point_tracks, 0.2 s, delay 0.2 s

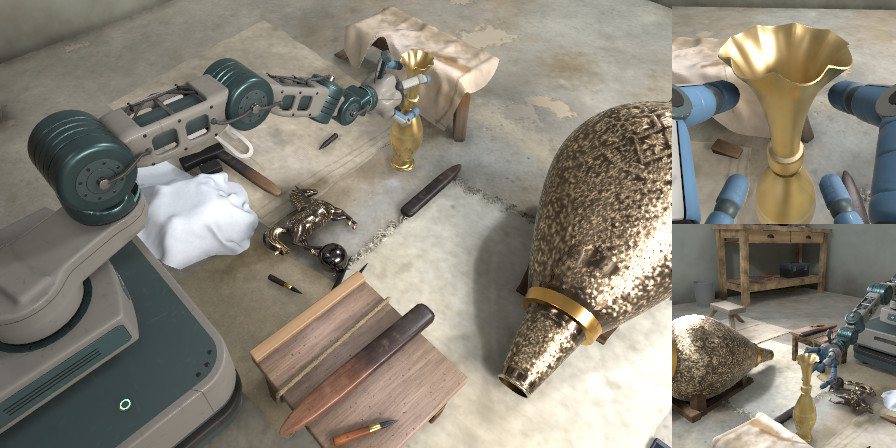R 177 -342 1226, 65 -32 69, 36 93 10, 100, tips 0 -59 157, 59 0 158, 0 59 157, -59 0 157. Camera 1008, 0 -64 -77
0: (377.1, 94.8, 1.143)
1: (396.7, 65.5, 1.220)
2: (412.8, 110.7, 1.232)
3: (0.000, -0.059, 0.157)
4: (0.059, 0.000, 0.158)
5: (0.000, 0.059, 0.157)
6: (-0.059, 0.000, 0.157)

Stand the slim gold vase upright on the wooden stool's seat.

0: (380.8, 94.3, 1.154)
1: (400.1, 65.1, 1.230)
2: (416.1, 110.0, 1.243)
3: (0.000, -0.060, 0.157)
4: (0.059, 0.000, 0.157)
6: (-0.060, 0.000, 0.157)
